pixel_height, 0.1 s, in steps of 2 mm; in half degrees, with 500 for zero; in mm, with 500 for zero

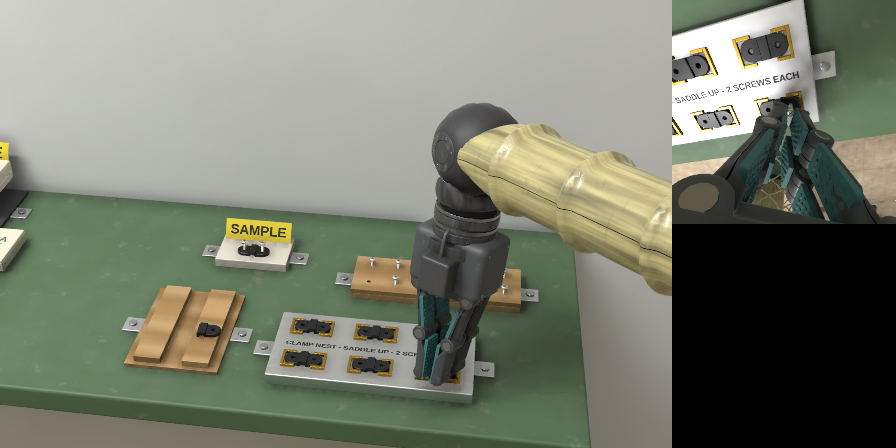R 110 685 816, -11 98 -14, 79 0 -61, 7. Camera 1533, 0 54 84, 100 0 0

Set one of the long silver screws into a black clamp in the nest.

R434355423499553499499
